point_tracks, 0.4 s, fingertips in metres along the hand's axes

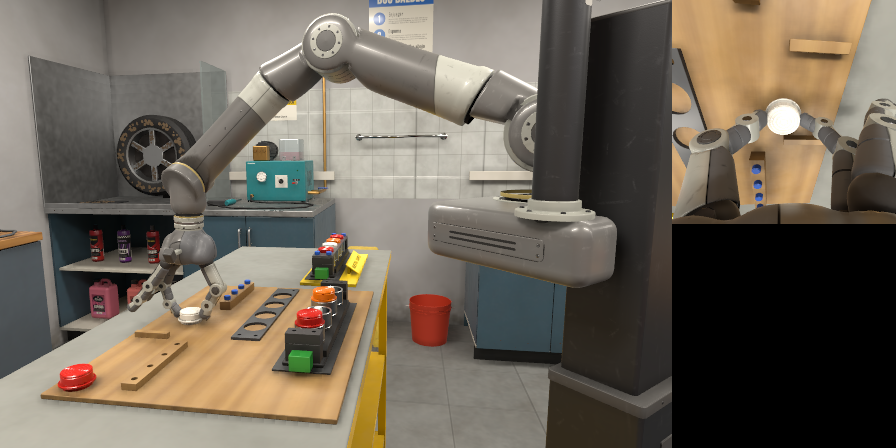R -314 182 1000, -3 99 16, -99 -6 15, 40, tips 0 -34 176, 30 116 165, 0 30 177, -30 120 161. Base. Camera 369, -1 -99 -15
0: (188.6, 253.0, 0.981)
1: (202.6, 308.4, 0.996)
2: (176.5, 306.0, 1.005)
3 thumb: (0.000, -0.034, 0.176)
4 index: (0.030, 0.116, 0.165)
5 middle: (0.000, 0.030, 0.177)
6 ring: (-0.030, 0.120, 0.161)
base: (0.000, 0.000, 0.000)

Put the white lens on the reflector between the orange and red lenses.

0: (192.9, 238.2, 0.971)
1: (203.7, 294.2, 0.987)
2: (183.9, 292.5, 0.994)
3 thumb: (0.000, -0.022, 0.173)
4 index: (0.030, 0.108, 0.169)
5 middle: (0.000, 0.013, 0.173)
6 ring: (-0.030, 0.108, 0.170)
